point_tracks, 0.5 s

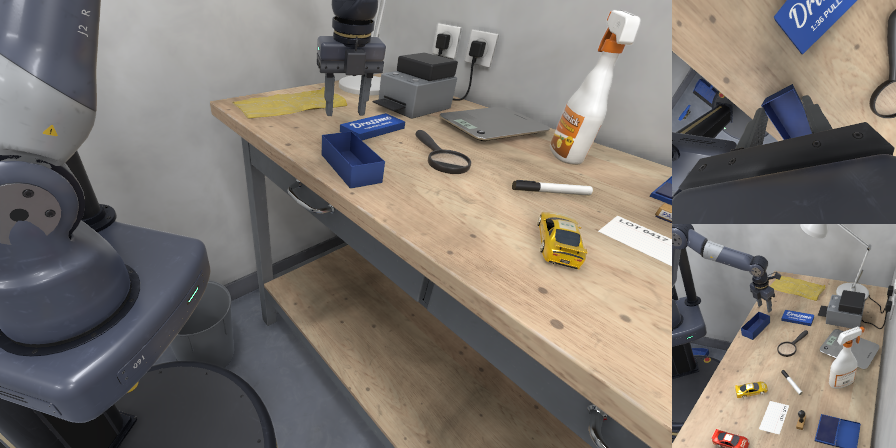R 18 -221 694, -7 74 66, 98 -7 18, 52. Camera 1224, 4 -81 -59
0: (350.8, 39.2, 0.614)
1: (326.0, 107.4, 0.687)
2: (362.9, 106.9, 0.701)

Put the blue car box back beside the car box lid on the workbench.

0: (357.1, 47.9, 0.575)
1: (333.2, 123.7, 0.634)
2: (370.1, 119.4, 0.658)
